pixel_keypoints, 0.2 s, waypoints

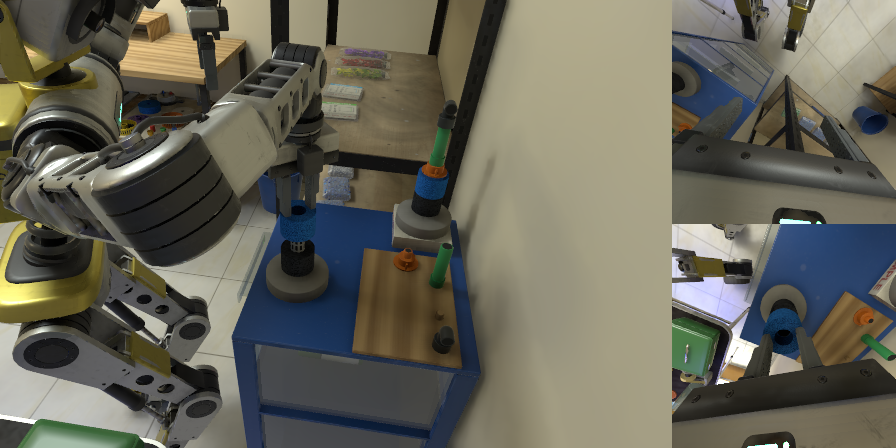R -60 -32 668, -6 78 62, 84 -30 45, 34. L -247 -294 821, -6 79 61, -34 -60 73, 110. Base. Camera 558, 6 -79 -61

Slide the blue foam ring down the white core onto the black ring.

R462405541447507539474494535 L364171500 B500500500
